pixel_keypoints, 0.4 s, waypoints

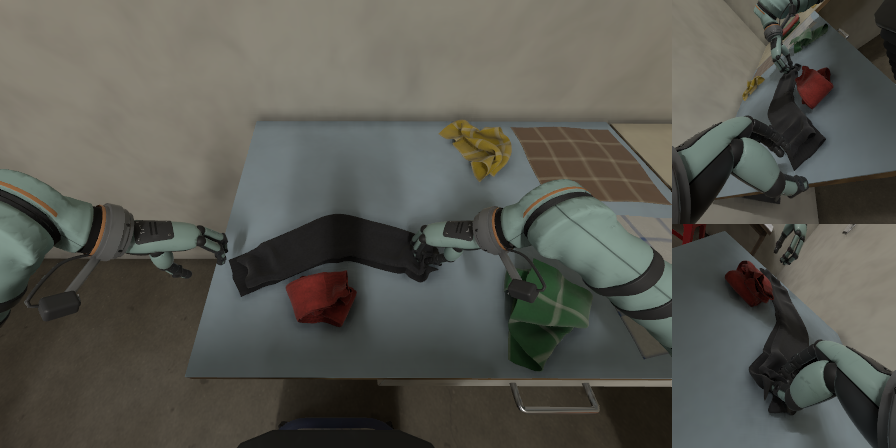R 158 62 479, -4 55 83, -88 -41 23, 0, tips 15 37 101, 17 49 105, 4 45 103. L -203 62 420, 5 56 83, -88 41 -23, 38, tips 13 -14 105, 17 -64 105, 4 -65 106. Base. Head 0 38. Camera 567, 0 -58 -82

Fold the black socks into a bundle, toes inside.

R614479474594547477583540478t502522488i500478490m500495497 L321493502t500501500i501500500m500500500 B500500500 E501500
